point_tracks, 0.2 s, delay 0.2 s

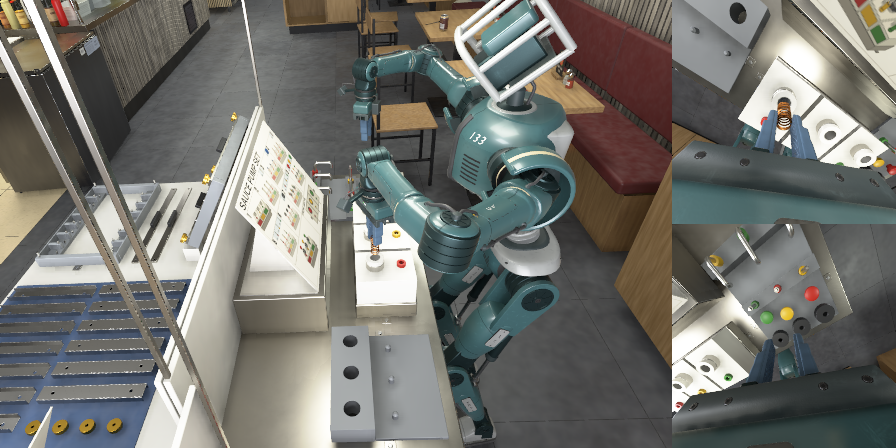R 98 -290 1432, 6 79 61, 35 -59 73, 27. L 94 31 1074, 6 79 61, -39 -54 75, 19. Base. Camera 913, -6 -79 -61
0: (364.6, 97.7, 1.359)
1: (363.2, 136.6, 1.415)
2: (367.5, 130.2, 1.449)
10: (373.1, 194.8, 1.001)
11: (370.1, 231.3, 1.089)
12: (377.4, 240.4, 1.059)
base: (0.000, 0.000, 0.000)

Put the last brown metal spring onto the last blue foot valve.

0: (364.7, 97.7, 1.359)
1: (363.2, 136.7, 1.415)
2: (367.5, 130.2, 1.449)
10: (373.2, 196.8, 1.004)
11: (371.8, 235.2, 1.085)
12: (375.6, 239.9, 1.070)
